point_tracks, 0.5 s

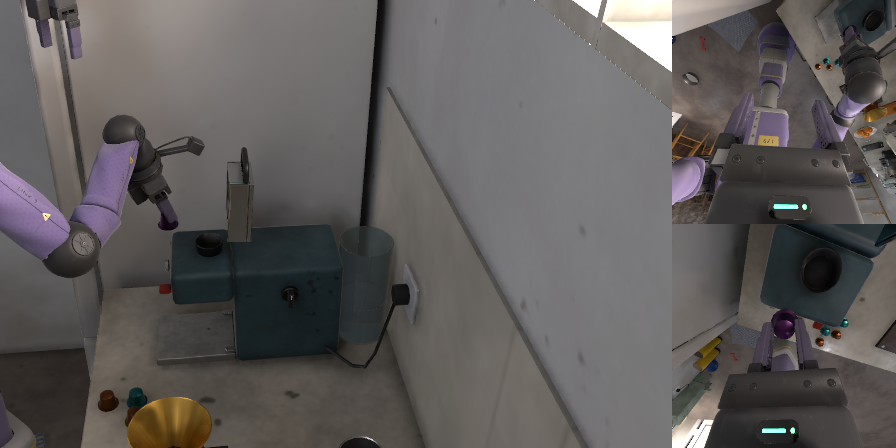R -303 -24 1330, 23 69 69, 56 48 -67, 24. L -460 -299 1241, -5 83 55, 81 36 -46, 68. Camera 1024, 5 -83 -55
0: (137.9, 159.9, 1.248)
1: (160.9, 204.1, 1.345)
2: (170.8, 215.7, 1.315)
10: (47.9, -29.0, 1.175)
11: (76.7, 50.8, 1.221)
12: (43.0, 37.9, 1.262)

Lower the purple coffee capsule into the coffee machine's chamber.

0: (178.4, 165.1, 1.248)
1: (203.8, 212.0, 1.337)
2: (208.3, 222.7, 1.310)
10: (48.2, -29.0, 1.175)
11: (76.9, 50.8, 1.221)
12: (43.1, 37.9, 1.261)
